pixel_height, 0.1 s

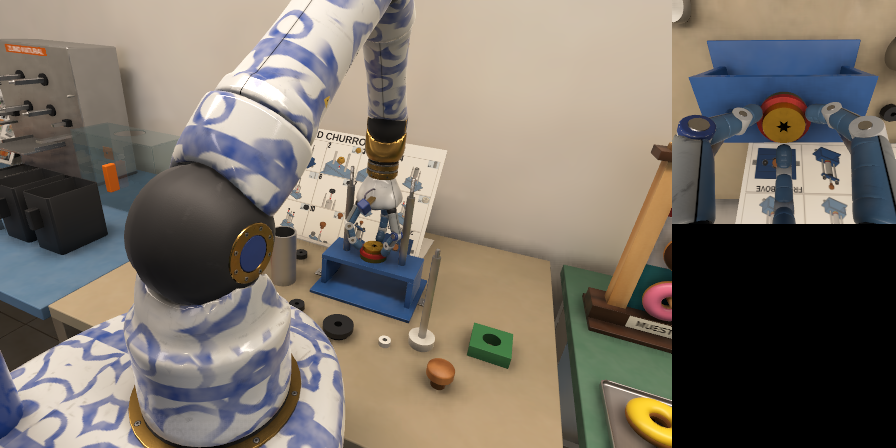R 102 399 739, 0 100 -1, -58 1 82, 50, tips 0 -33 146, 29 17 146, -29 16 146. Base. Camera 511, 2 44 90, 100 -5 0

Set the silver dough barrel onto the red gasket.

R374239119500500500508t500496500i504502500m497502500 B500500500
